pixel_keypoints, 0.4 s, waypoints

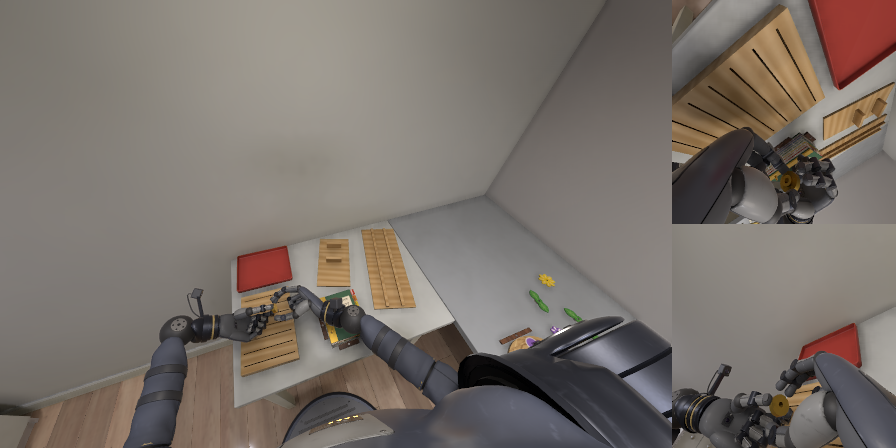R -170 243 649, -93 35 -8, -32 -70 64, 38, tips 15 20 124, 24 73 125, 7 73 125, -10 40 66, -21 39 60. L -187 247 648, 93 -35 9, -16 -62 -76, 9, tips 15 -31 124, 15 -65 126, 6 -45 63, -10 -43 56, -22 -41 51. Base. Camera 771, 0 -68 -74

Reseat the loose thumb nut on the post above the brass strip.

R480601499441633510440615490t500510500i500491500m500491499r500501499l499500499 L395650500434624505436627494t501489497i502512496m500500500r500500500l500500500 B500500500
